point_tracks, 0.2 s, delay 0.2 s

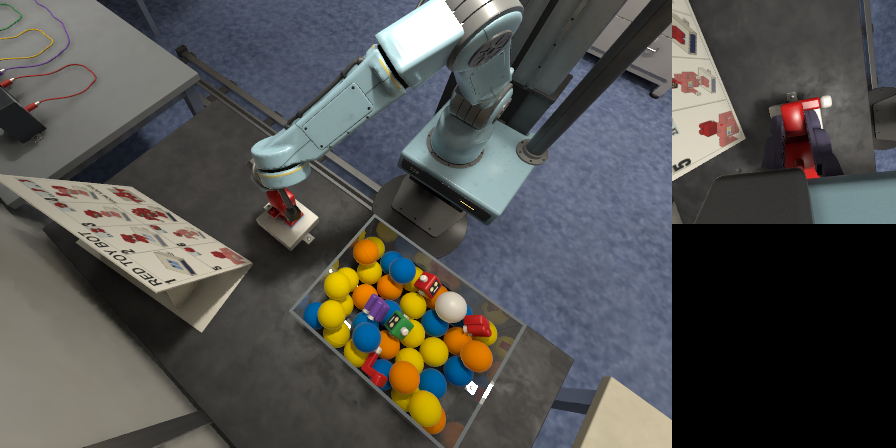R -163 -93 701, -38 6 92, 65 -69 32, 21. Base. Camera 763, 1 -41 -91
0: (271.9, 168.9, 0.590)
1: (254.3, 186.9, 0.694)
2: (267.7, 174.8, 0.707)
base: (0.000, 0.000, 0.000)

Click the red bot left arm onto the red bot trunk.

0: (271.6, 171.8, 0.591)
1: (257.4, 185.6, 0.698)
2: (264.1, 179.5, 0.704)
